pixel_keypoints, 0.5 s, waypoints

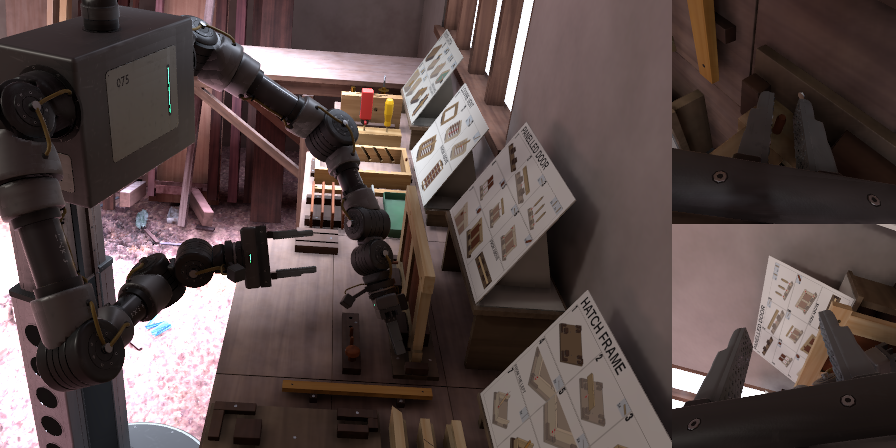R -52 51 1295, 99 -9 10, 9 99 4, 56. L 139 274 1541, 28 95 -9, -3 10 99, 18. Base. Camera 1015, 7 -87 -49

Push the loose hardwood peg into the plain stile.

R407549500 L549604500564681494565682506 B500500500
